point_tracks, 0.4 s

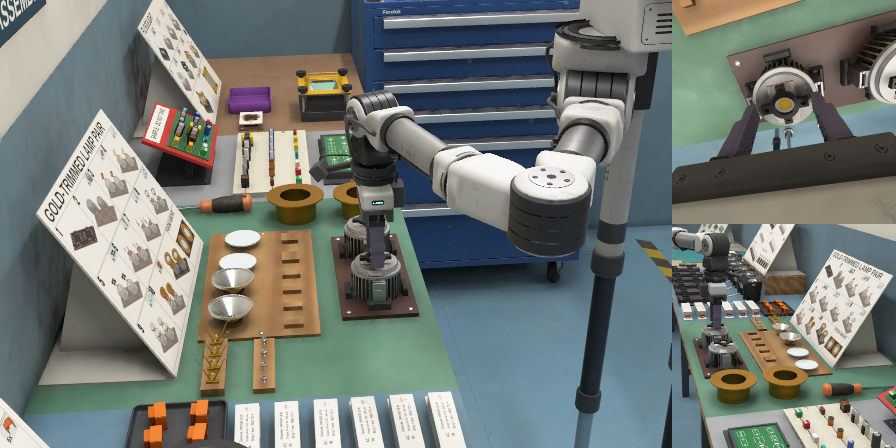R 62 40 1425, 3 90 44, -6 -43 90, 61. Base. Camera 741, -2 -90 -43
0: (373.1, 178.5, 1.373)
1: (376.8, 260.6, 1.389)
2: (371.7, 237.1, 1.461)
base: (0.000, 0.000, 0.000)

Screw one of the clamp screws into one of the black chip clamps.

0: (340.9, 184.7, 1.330)
1: (344.0, 263.0, 1.364)
2: (342.2, 250.5, 1.401)
